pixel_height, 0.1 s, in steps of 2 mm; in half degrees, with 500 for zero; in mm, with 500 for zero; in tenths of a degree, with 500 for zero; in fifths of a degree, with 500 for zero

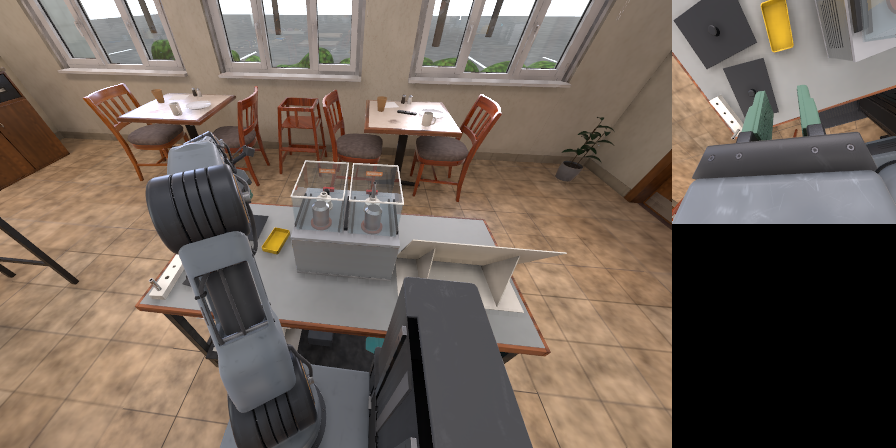R -285 445 601, 11 94 33, 94 0 -33, 32. Base. Head -83 43. Camera 1529, 0 68 73, 100 0 0

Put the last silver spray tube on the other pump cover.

R224206527500492500500
